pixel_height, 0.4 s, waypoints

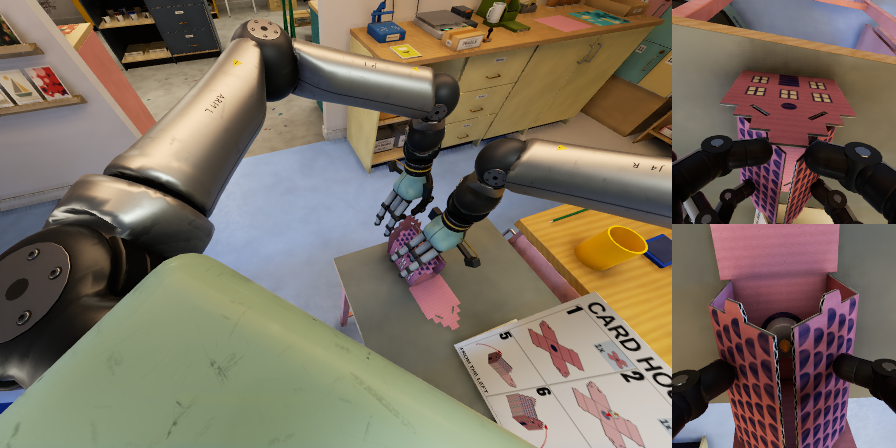R 243 556 281, -7 100 -3, -91 -7 -41, 57, tips 0 -39 135, 23 103 129, 0 37 137, -23 100 132. L 194 517 376, 6 98 -19, 91 2 41, 17, tips 0 21 129, 23 -79 145, 0 -14 131, -23 -78 145. Base. Camera 652, 0 83 56, 100 0 0

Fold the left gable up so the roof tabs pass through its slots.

R425255093503500493499t500500501i500500499m500500501r500504496 L406216136500500500485t500497498i500500500m500507496r500499500 B500500500
